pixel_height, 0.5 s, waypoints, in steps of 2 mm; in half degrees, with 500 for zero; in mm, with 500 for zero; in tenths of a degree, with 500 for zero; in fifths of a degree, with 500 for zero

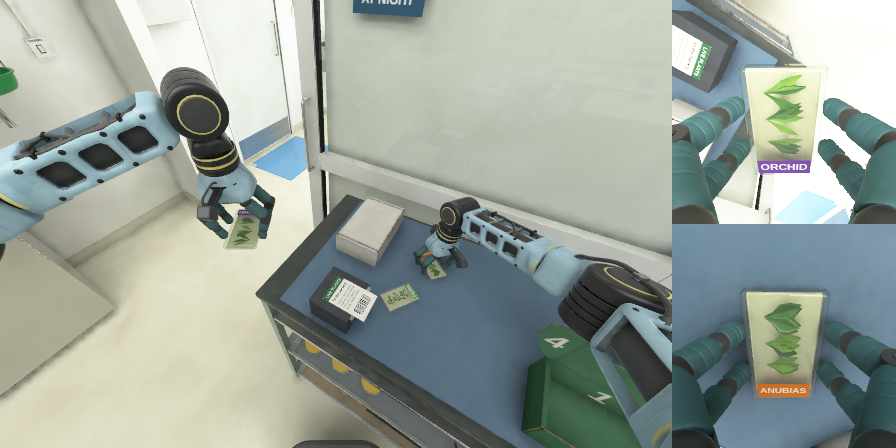R 294 620 448, -1 100 5, -96 0 -29, 54, tips 19 -35 131, 19 36 131, -19 35 131, -19 -36 131. L -172 330 325, 0 100 6, -100 0 0, 55, tips 18 35 131, 19 -36 131, -19 -35 131, -19 35 131. Base. Head 0 45. Camera 1524, 0 71 71, 100 0 0

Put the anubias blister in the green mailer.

R446240518500512500485t500503499i500494499m500494499r500506499 L244224597500500500486t500497499i500506499m500506499r500493499 E500500
